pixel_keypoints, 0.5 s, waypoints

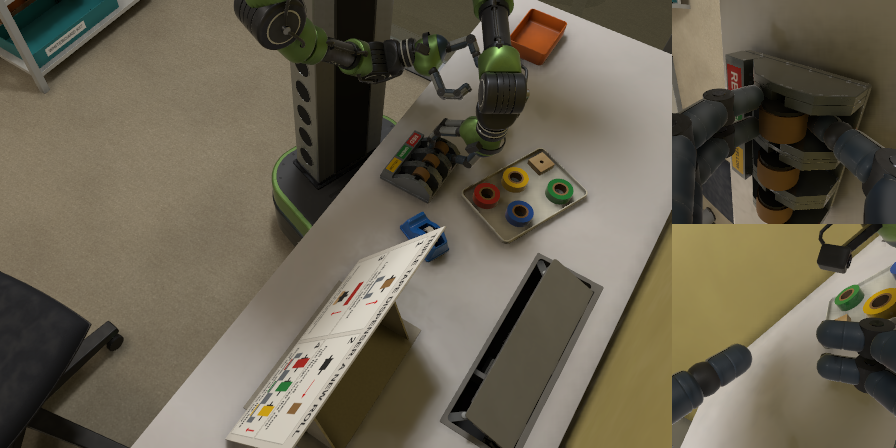R 296 -306 1358, 81 50 -29, -48 86 16, 38, tips 0 -28 129, 12 27 130, -12 27 130. L 227 -160 1373, -52 11 84, 64 71 30, 28, tips 0 23 147, 12 -22 147, -12 -22 148. Base. Camera 1127, 0 -53 -85

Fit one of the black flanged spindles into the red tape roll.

R590245500647261500631302500t500500500i500501500m500501500 L643369500608397498599380502t500487494i500509496m500510496 B499500500
